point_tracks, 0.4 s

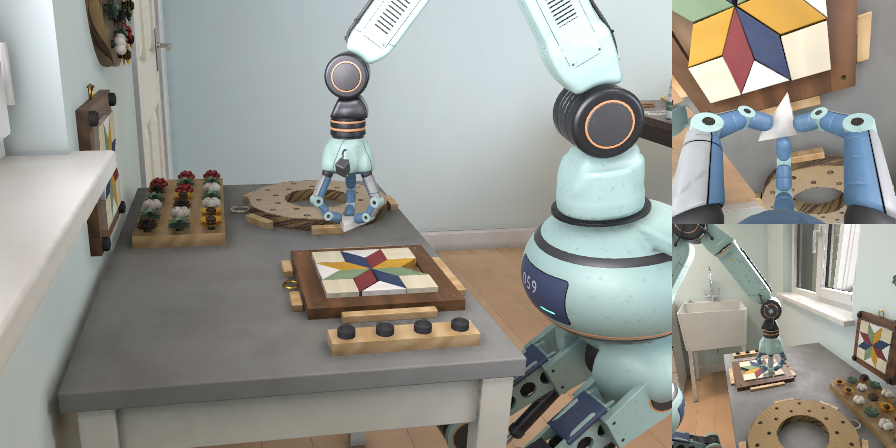R 21 -6 1204, 1 95 30, -81 -17 57, 24, tips 0 -22 132, 17 10 132, -17 9 133. Base. Camera 443, 1 -95 -32
0: (347.1, 152.2, 1.169)
1: (357.5, 221.7, 1.192)
2: (337.0, 217.5, 1.217)
3: (0.000, -0.022, 0.132)
4: (0.017, 0.010, 0.132)
5: (-0.017, 0.009, 0.133)
base: (0.000, 0.000, 0.000)

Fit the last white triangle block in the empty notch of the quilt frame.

0: (374.9, 158.5, 1.123)
1: (383.1, 229.0, 1.154)
2: (366.6, 227.4, 1.164)
3: (0.000, -0.019, 0.131)
4: (0.016, 0.007, 0.131)
5: (-0.014, 0.006, 0.131)
